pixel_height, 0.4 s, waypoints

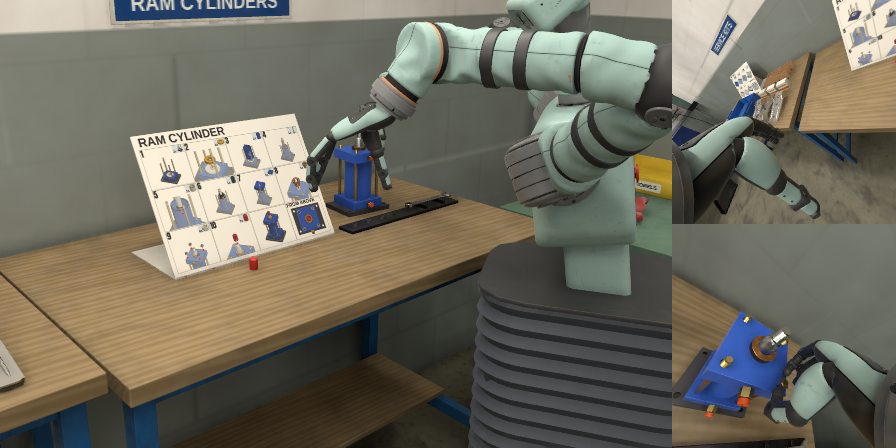R 111 420 1775, 1 100 0, -21 0 98, 11, tips 15 22 90, 15 56 91, 6 37 57. L 23 267 940, 0 100 0, 100 0 0, 81, tips 13 10 103, 18 -89 104, 3 -90 105. Base. Camera 576, 0 33 94, 100 -1 0

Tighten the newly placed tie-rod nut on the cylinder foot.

R376150155499425501501t500499500i499500500m500500501 L350181308500500500500 B500500500
